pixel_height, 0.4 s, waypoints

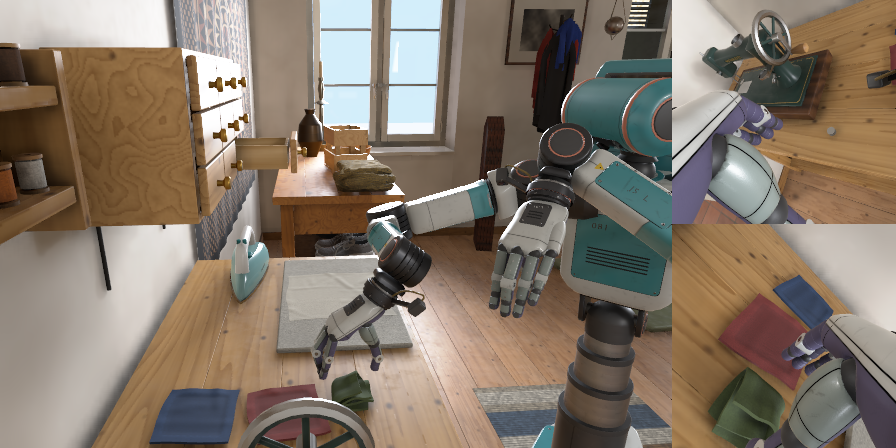R 20 502 701, 0 100 -1, -98 0 -22, 82, tips 15 -2 122, 21 95 122, 4 95 123, -12 96 119, -28 95 102. L 263 304 611, 0 100 0, 65 0 76, 93, tips 15 10 122, 21 -103 119, 4 -105 123, -13 -106 119, -28 -102 98. Camera 570, 0 31 95, 100 0 0

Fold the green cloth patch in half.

R347367067500500500493t500500500i501485502m500500500r500500500l500500500 L512290265500500500500
